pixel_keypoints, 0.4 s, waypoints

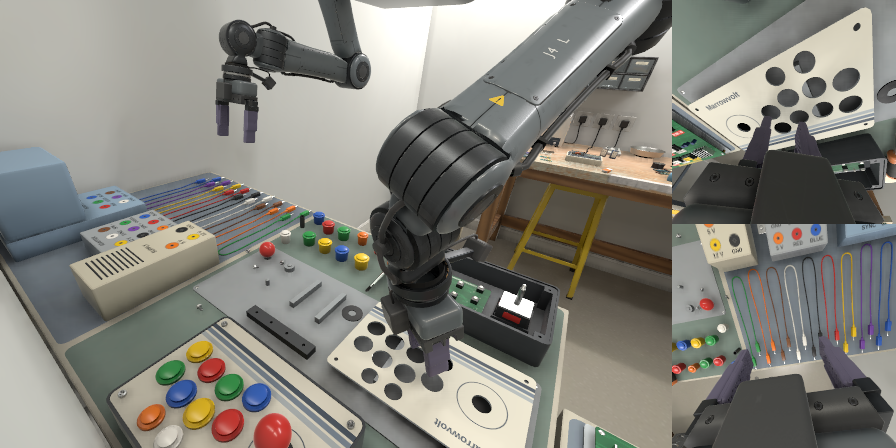R -251 -224 765, -14 93 35, -80 -31 51, 94. L 125 173 417, 23 82 53, -26 -47 84, 35. Base. Camera 400, 4 -88 -48

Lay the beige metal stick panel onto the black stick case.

R401287501 L580617533576681526596732529 B500500500
